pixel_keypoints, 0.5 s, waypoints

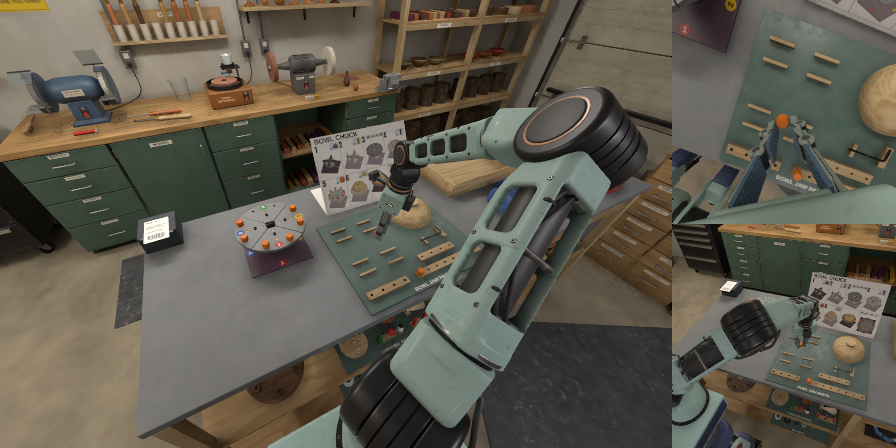R 140 23 839, -14 67 73, 48 -60 64, 21. Base. Camera 717, 0 -73 -68

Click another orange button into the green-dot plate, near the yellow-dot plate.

R497430529489479531494471522 B500500500
